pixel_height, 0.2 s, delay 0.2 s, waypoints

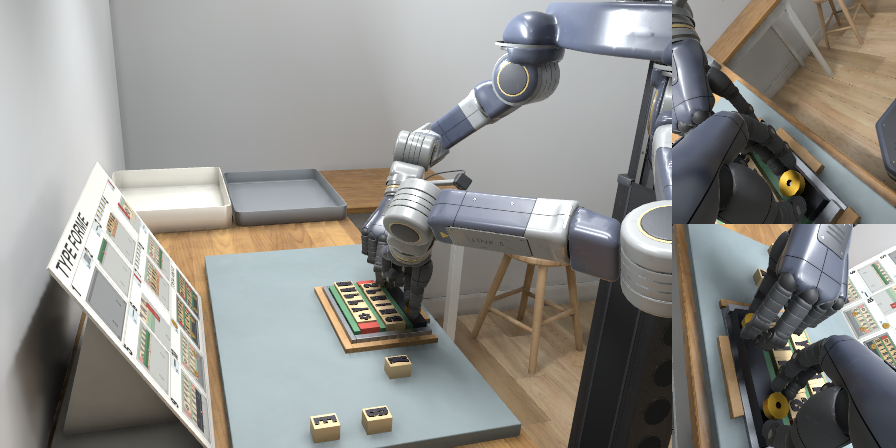R 110 455 970, -3 100 -6, -42 -7 -90, 27, tips 15 26 124, 24 68 125, 7 67 125, -10 40 63, -21 39 57. L 136 454 872, 1 100 7, -10 7 -99, 28, tips 15 -25 124, 23 -68 125, 7 -68 125, -10 -41 64, -21 -39 59. Base. Camera 518, 1 35 94, 100 -3 0

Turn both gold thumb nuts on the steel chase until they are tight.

R391276063500500499491t500505500i500495500m500496500r500500503l500500503 L413302063500500500492t500496500i500504500m500505500r500500501l501500500 B500500500
